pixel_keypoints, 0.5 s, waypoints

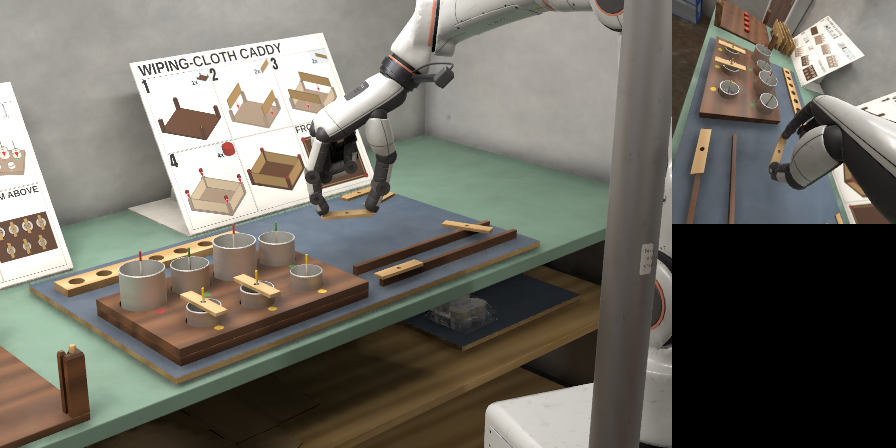R 21 -35 1634, 1 94 33, -99 6 -15, 32, tips 21 33 176, 22 109 178, 9 63 92, -14 60 82, -31 59 74. Base. Camera 1413, -1 -94 -34

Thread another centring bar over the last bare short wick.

R498346454513468451487466460t500504499i500496500m500500500r500500500l501500500 B500500500
